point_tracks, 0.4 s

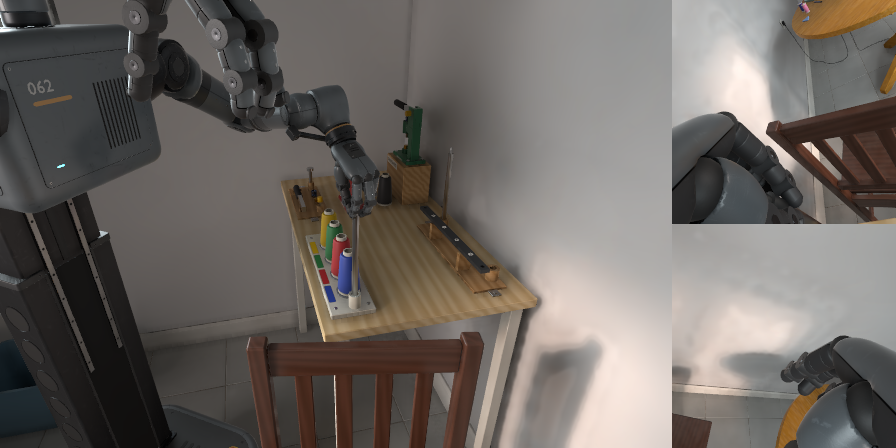R -103 -103 313, 3 88 47, 93 15 -33, 96, tips 17 -13 122, 29 106 123, 6 107 125, -18 107 121. L 36 -28 844, 4 90 44, -57 -34 75, 2, tips 17 -37 123, 24 -53 124, 6 -59 124, -14 -43 56. Base. Camera 628, -2 -88 -47
0: (164.1, -114.2, 0.257)
1: (139.3, 84.1, 0.332)
2: (266.4, 90.2, 0.294)
3: (0.017, -0.013, 0.122)
4: (0.029, 0.106, 0.123)
5: (0.006, 0.107, 0.125)
6: (-0.018, 0.107, 0.121)
10: (351.4, 151.5, 0.791)
11: (349.4, 207.3, 0.852)
12: (355.9, 210.7, 0.835)
13: (0.017, -0.037, 0.123)
14: (0.024, -0.053, 0.124)
15: (0.006, -0.059, 0.124)
16: (-0.014, -0.043, 0.056)
base: (0.000, 0.000, 0.000)

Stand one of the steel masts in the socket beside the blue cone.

0: (164.0, -114.2, 0.257)
1: (139.2, 84.1, 0.332)
2: (266.3, 90.2, 0.294)
10: (350.4, 160.8, 0.800)
11: (348.8, 215.6, 0.860)
12: (354.7, 218.8, 0.845)
13: (0.019, -0.057, 0.115)
14: (0.023, -0.045, 0.120)
15: (0.006, -0.047, 0.119)
16: (-0.013, -0.043, 0.056)
